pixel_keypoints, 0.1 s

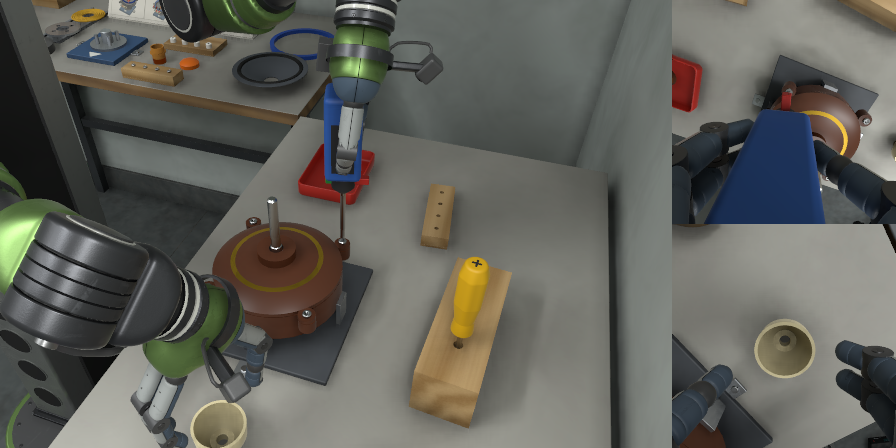R -121 176 574, 0 75 66, -76 43 -49, 76, tips 0 -47 146, 12 46 147, -12 46 146. L 11 -83 662, -11 70 71, -7 70 -71, 35, tips 0 24 142, 12 -28 146, -12 -28 146. Base. Camera 597, 0 -75 -66

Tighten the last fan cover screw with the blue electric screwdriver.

R359648500419721502333809498t500500500i500500500m500500500 L521257508507413515509381499t500462478i500537485m500536485
